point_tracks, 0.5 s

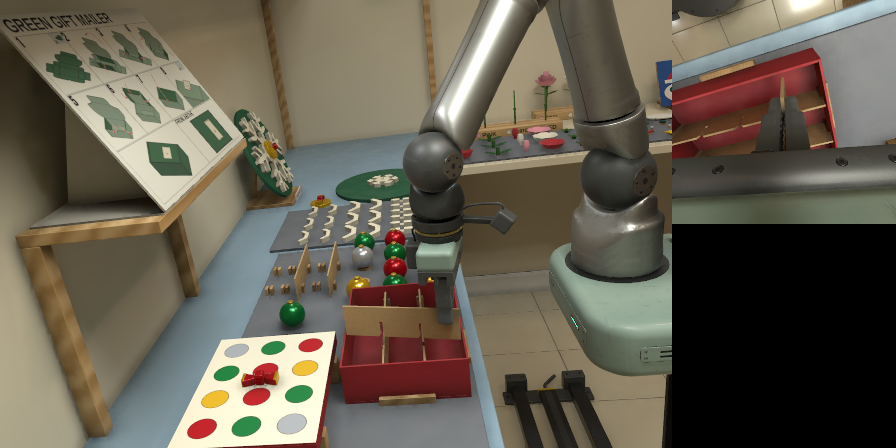R 156 127 830, 14 92 35, -29 38 -88, 2. Base. Camera 551, -14 -93 -35
0: (438.3, 234.9, 0.788)
1: (446.1, 308.5, 0.840)
2: (444.1, 316.5, 0.821)
base: (0.000, 0.000, 0.000)

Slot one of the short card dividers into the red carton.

0: (439.2, 240.0, 0.800)
1: (445.7, 312.5, 0.852)
2: (446.0, 319.7, 0.834)
